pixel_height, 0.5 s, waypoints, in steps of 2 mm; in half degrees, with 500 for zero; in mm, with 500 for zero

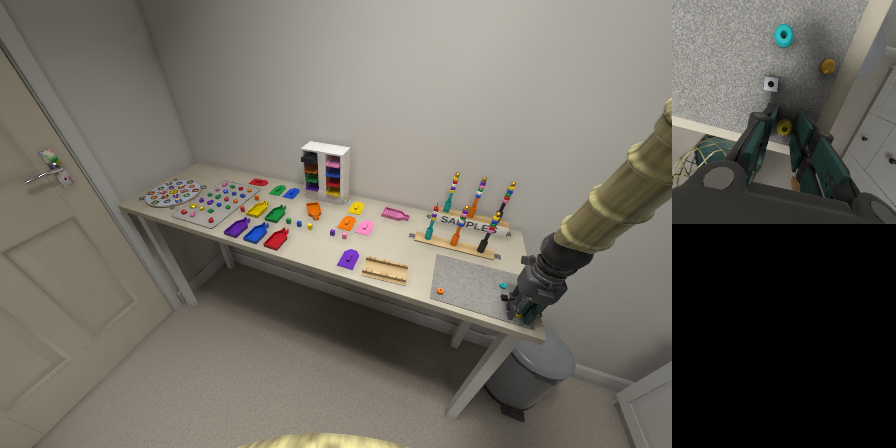R 501 631 419, 0 100 1, 93 0 -38, 28. Camera 1456, 0 62 79, 100 0 0

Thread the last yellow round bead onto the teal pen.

R519310413500500500472
